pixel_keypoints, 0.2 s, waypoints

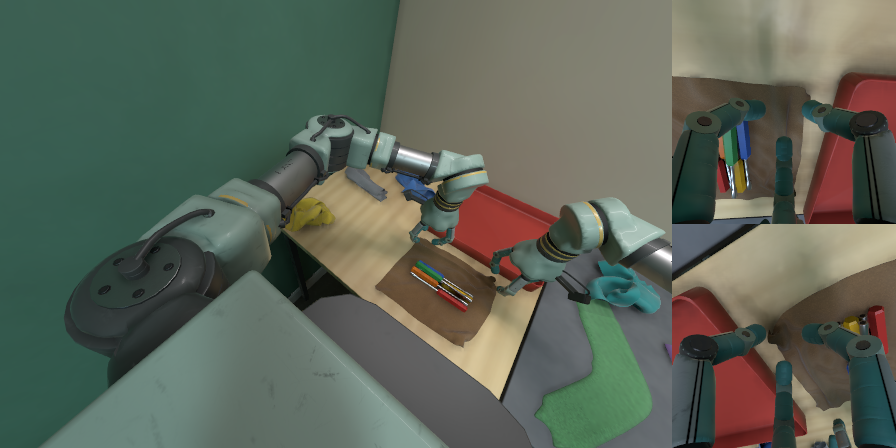R 427 141 565, -1 60 80, -99 -13 8, 40, tips 0 -28 146, 24 14 147, -24 14 147. L 261 33 650, 2 56 83, 15 -82 55, 40, tips 0 28 147, 24 -14 146, -24 -14 147. Base. Camera 591, 0 -64 -77

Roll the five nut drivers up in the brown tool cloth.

R693543538673582526651576529t500500500i500500500m500500500 L603475542586501535592529524t500500500i500500500m500499500 B500500500
